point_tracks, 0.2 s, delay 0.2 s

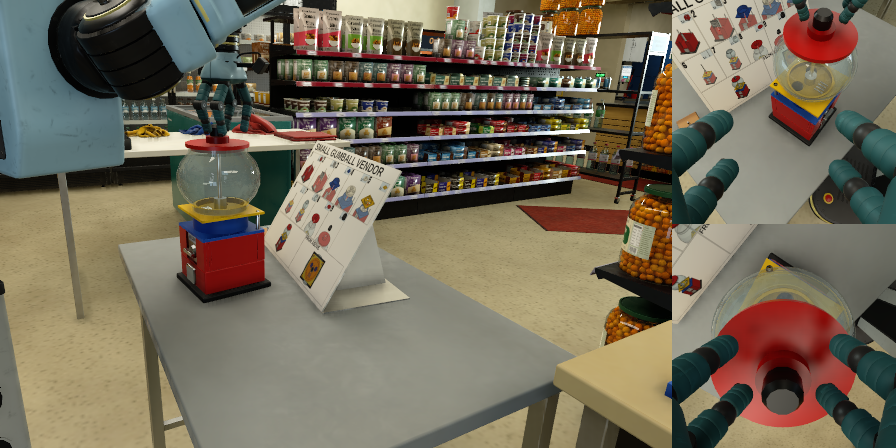R -211 -187 933, -4 96 29, -37 26 -89, 57, tips 19 -36 131, 19 37 131, -19 30 130, -19 -30 131. L -427 -288 1034, 71 70 0, -27 28 -92, 64, tips 19 40 131, 19 -40 131, -19 -40 131, -19 40 131. Base. Camera 432, 3 -95 -30
0: (222.4, 59.0, 0.898)
1: (235.4, 123.6, 0.968)
2: (212.4, 126.9, 0.899)
3: (0.019, -0.036, 0.131)
4: (0.019, 0.037, 0.131)
5: (-0.019, 0.030, 0.130)
6: (-0.019, -0.030, 0.131)
10: (93.0, 47.2, 1.034)
11: (119.9, 87.5, 0.996)
12: (145.8, 86.7, 1.073)
13: (0.019, 0.040, 0.131)
14: (0.019, -0.040, 0.131)
15: (-0.019, -0.040, 0.131)
16: (-0.019, 0.040, 0.131)
base: (0.000, 0.000, 0.000)

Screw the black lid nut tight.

0: (223.0, 59.6, 0.918)
1: (215.9, 122.6, 0.980)
2: (234.7, 126.4, 0.925)
4: (0.019, 0.036, 0.131)
5: (-0.019, 0.035, 0.131)
6: (-0.019, -0.035, 0.131)
10: (93.1, 47.3, 1.034)
11: (119.9, 87.6, 0.996)
12: (145.8, 86.8, 1.073)
